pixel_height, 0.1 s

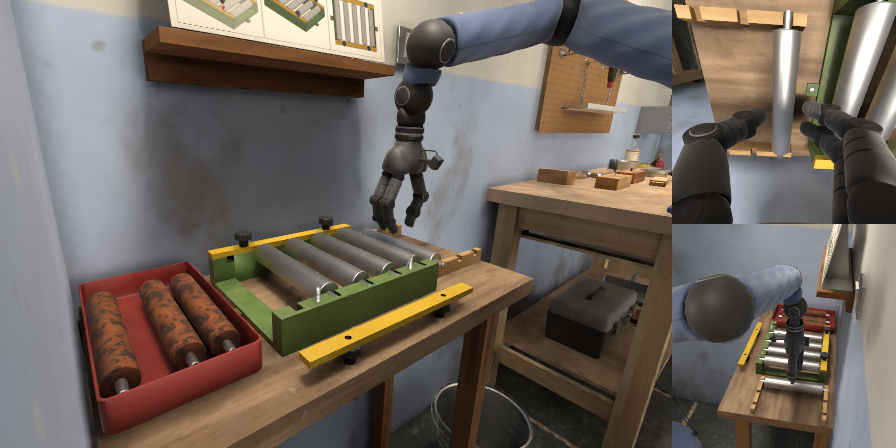R 147 207 762, -3 100 4, -79 0 -61, 46, tips 0 -35 177, 15 33 178, -15 33 178. Base. Camera 298, 1 27 96, 100 -2 0

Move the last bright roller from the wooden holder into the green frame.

R398222086t500500500i500500500m500500500 B500500500
